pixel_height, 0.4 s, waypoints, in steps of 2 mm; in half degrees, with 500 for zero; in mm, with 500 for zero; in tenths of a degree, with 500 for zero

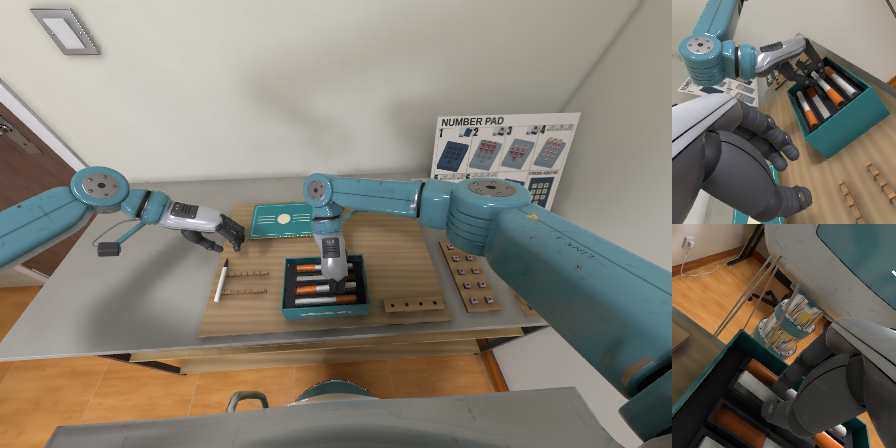R 8 510 228, 7 99 -10, 2 -10 -99, 0, tips 15 36 124, 16 57 125, 7 45 63. L -243 439 288, 20 98 3, -97 20 -13, 27, tips 15 -26 125, 24 -67 126, 6 -67 125. Base. Camera 1392, 0 78 62, 100 0 0

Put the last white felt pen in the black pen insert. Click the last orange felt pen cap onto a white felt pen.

R337283441501501499500t501505498i501494498m500500500 L226245476500500500499t500499500i500500500m500501500 B500500500
